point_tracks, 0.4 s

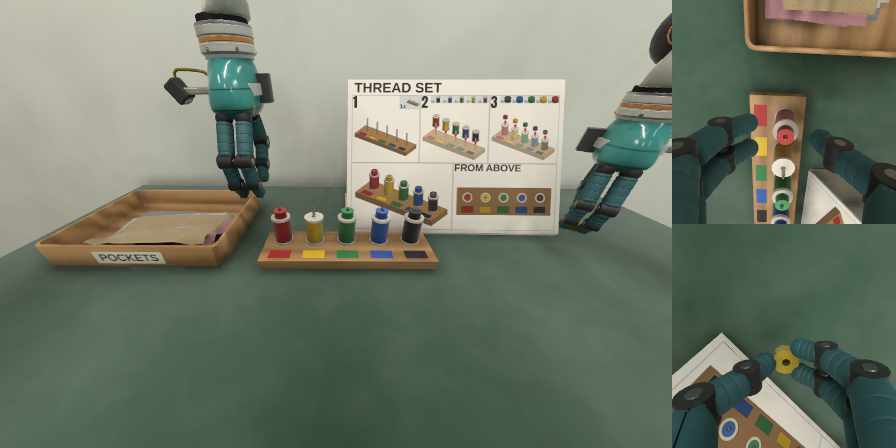R 389 -9 362, -1 84 54, -62 42 -66, 11, tips 0 -15 145, 12 13 147, -12 13 147. L -119 -68 338, 2 85 53, 2 -53 85, 42, tips 0 30 146, 12 -29 147, -12 -29 146. Base. Head 3 32. Camera 259, 0 -85 -53
0: (628.9, 140.2, 0.297)
1: (574.6, 213.7, 0.372)
2: (576.5, 221.5, 0.352)
3: (0.000, -0.015, 0.145)
4: (0.012, 0.013, 0.147)
5: (-0.012, 0.013, 0.147)
10: (235.7, 85.0, 0.275)
11: (261.9, 171.4, 0.365)
12: (248.9, 186.3, 0.312)
13: (0.000, 0.030, 0.146)
14: (0.012, -0.029, 0.147)
15: (-0.012, -0.029, 0.146)
base: (0.000, 0.000, 0.000)
head: (0.054, 0.560)

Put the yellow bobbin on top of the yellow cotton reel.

0: (578.9, 117.3, 0.278)
1: (530.6, 200.5, 0.350)
2: (533.2, 206.0, 0.335)
3: (0.000, -0.008, 0.142)
4: (0.012, 0.007, 0.144)
5: (-0.012, 0.007, 0.144)
10: (188.0, 65.0, 0.259)
11: (228.6, 159.5, 0.353)
12: (204.8, 176.0, 0.291)
13: (0.000, 0.037, 0.146)
14: (0.012, -0.036, 0.147)
15: (-0.012, -0.036, 0.146)
